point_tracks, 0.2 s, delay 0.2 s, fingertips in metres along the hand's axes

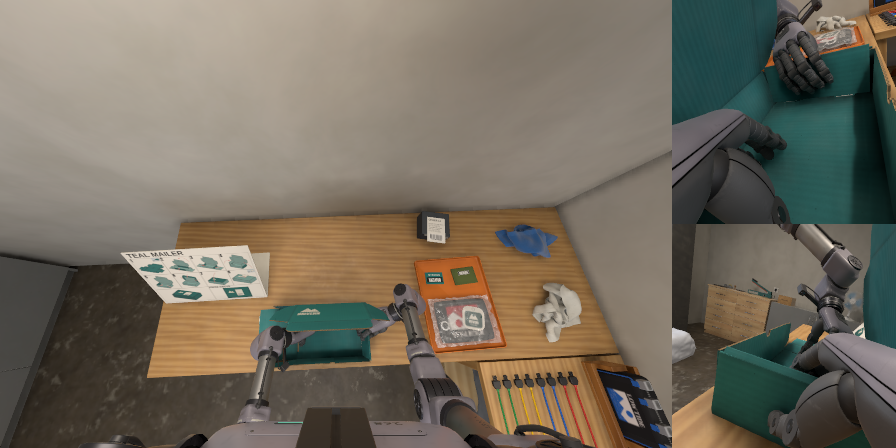R 124 429 861, -28 75 60, -93 -5 -37, 13, tips 17 42 122, 23 71 125, 5 71 124, -13 70 121, -34 74 109. L -85 432 880, 28 50 82, -78 61 -11, 96, tips 14 16 121, 26 -105 124, 5 -106 125, -16 -100 123, -40 -102 103. Base. Head 0 69. Camera 1794, 0 -36 -93
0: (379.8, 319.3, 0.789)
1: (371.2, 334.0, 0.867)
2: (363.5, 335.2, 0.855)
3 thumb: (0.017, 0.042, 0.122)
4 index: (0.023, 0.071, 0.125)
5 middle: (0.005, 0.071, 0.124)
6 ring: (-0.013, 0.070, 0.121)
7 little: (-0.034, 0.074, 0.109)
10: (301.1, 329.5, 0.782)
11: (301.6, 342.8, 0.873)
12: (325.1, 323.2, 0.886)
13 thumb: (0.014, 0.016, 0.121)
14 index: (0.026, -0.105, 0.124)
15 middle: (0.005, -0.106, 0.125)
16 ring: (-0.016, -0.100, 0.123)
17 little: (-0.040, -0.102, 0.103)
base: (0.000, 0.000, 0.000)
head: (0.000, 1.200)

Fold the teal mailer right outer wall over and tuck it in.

0: (380.5, 318.2, 0.795)
1: (368.9, 335.5, 0.862)
2: (364.2, 335.6, 0.855)
3 thumb: (0.021, 0.070, 0.108)
4 index: (0.022, 0.062, 0.123)
5 middle: (0.005, 0.068, 0.124)
6 ring: (-0.013, 0.071, 0.121)
7 little: (-0.034, 0.073, 0.109)
10: (301.8, 329.6, 0.794)
11: (301.6, 343.7, 0.883)
12: (325.0, 324.4, 0.898)
13 thumb: (0.014, 0.016, 0.120)
15 middle: (0.005, -0.107, 0.125)
16 ring: (-0.017, -0.107, 0.122)
head: (-0.001, 1.200)
